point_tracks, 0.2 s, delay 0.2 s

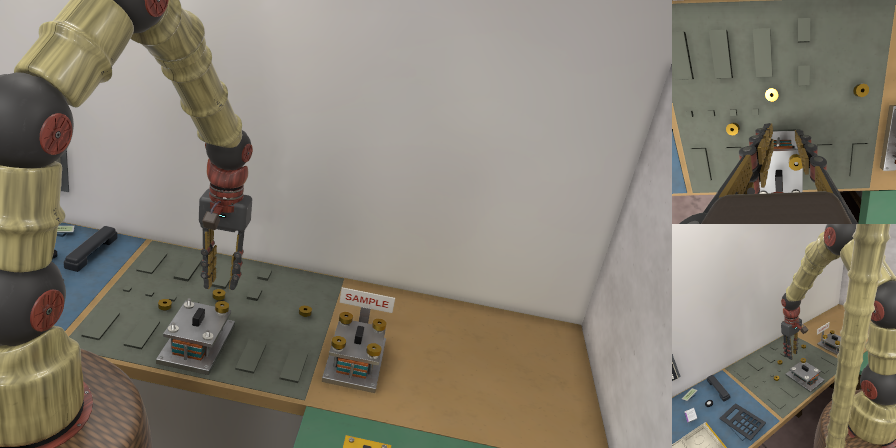R -228 105 1429, -12 88 46, 98 18 -9, 35. Base. Camera 883, 12 -88 -47
0: (223.8, 222.8, 1.374)
1: (207.7, 273.2, 1.432)
2: (234.3, 278.3, 1.427)
base: (0.000, 0.000, 0.000)

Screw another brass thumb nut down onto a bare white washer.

0: (221.5, 228.2, 1.449)
1: (205.9, 276.4, 1.505)
2: (231.9, 279.8, 1.505)
